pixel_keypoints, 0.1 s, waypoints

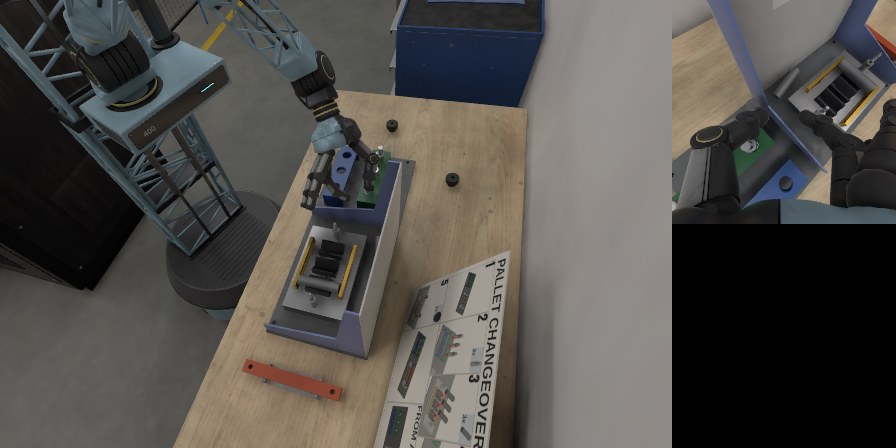R 48 -87 910, 37 90 22, -89 41 -21, 40, tips 0 -33 175, 30 124 157, 0 30 178, -30 124 157. Camera 849, -11 -55 -83

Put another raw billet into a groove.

R519356538545420520520433528t500500500m500500500
